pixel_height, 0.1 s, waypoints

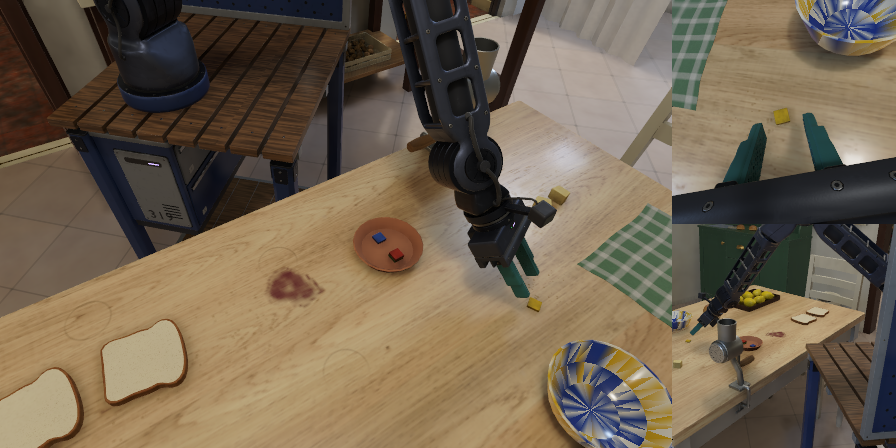R 309 547 376, 54 75 -37, -57 0 -82, 40. Camera 604, 1 75 67, 100 -2 0

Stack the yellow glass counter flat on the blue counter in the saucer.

R538293031498496497500
